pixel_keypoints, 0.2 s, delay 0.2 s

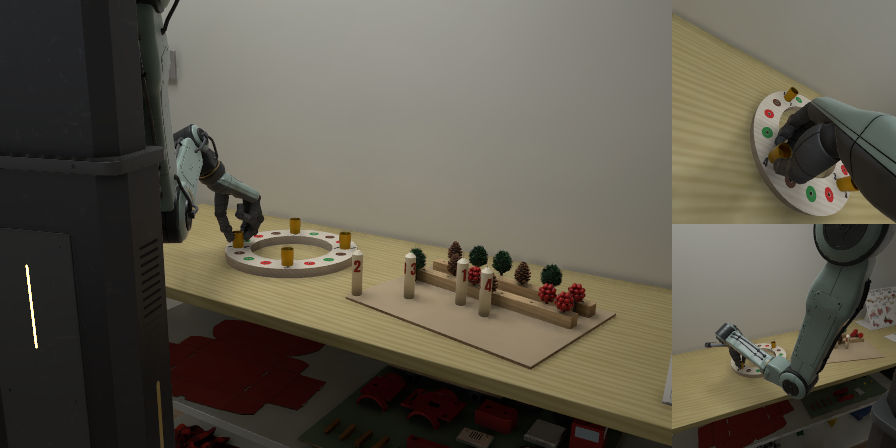R -239 23 1614, -2 96 27, 82 -14 56, 19, tips 16 37 148, 31 75 150, 8 76 149, -13 51 67. Base. Camera 506, 1 -96 -26

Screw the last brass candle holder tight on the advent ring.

R400439501396512506406512494t509524492i498488496m500490496r500501500 B500500500
